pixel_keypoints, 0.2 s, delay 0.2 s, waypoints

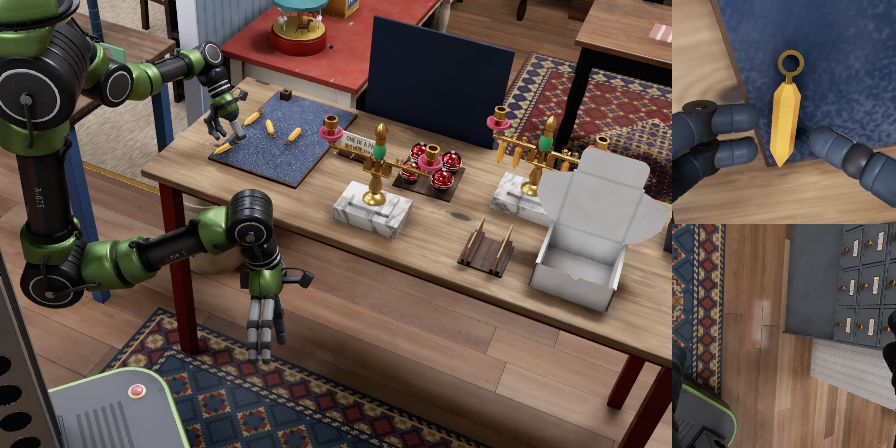R -113 211 1286, 6 100 4, -17 5 -98, 126, tips 0 -75 146, 12 74 147, -12 74 147. L -299 -225 2026, -5 75 66, 73 48 -49, 29, tips 0 23 129, 12 -22 130, -12 -22 131. Base. Camera 1221, 5 -75 -66

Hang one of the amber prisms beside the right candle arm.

R430577500445667500423694500t500500500i500500500m500500500 L389331507395390508385381506t500495500i500505500m500505500 B500500500
